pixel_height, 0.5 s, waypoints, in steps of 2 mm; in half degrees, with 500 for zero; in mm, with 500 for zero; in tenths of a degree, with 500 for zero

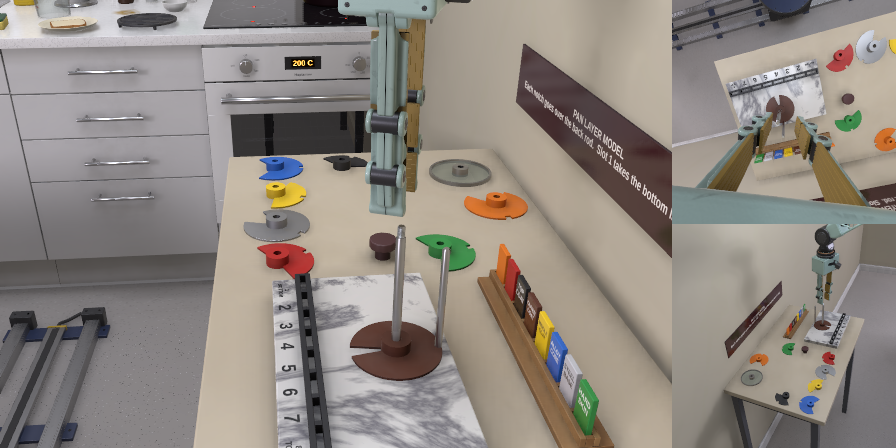R 57 278 618, 1 100 0, 29 0 96, 46. Base. Camera 1377, 0 47 88, 100 0 0

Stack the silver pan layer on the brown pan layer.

R322168520500495501500 B500500500
